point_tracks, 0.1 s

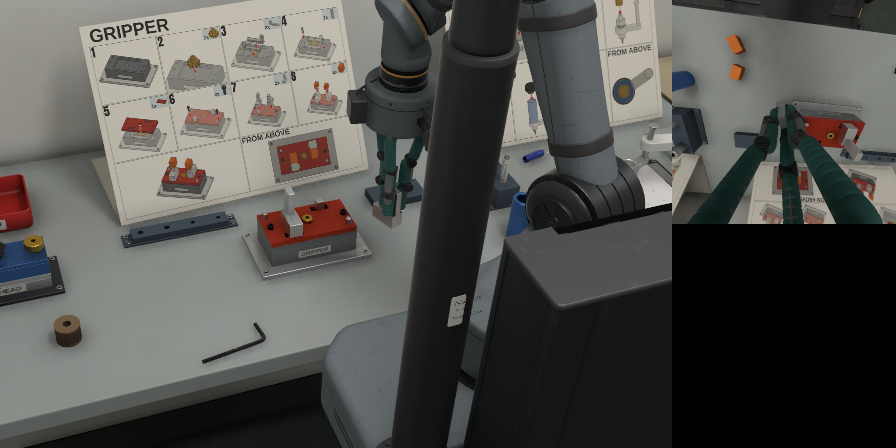R 79 -32 1412, -5 78 62, -34 57 -75, 12. Base. Camera 951, 5 -78 -62
0: (397.3, 130.0, 1.338)
1: (393.5, 194.4, 1.424)
2: (386.8, 206.7, 1.400)
base: (0.000, 0.000, 0.000)

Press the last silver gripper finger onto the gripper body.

0: (360.1, 109.3, 1.337)
1: (359.7, 176.5, 1.420)
2: (350.5, 185.7, 1.402)
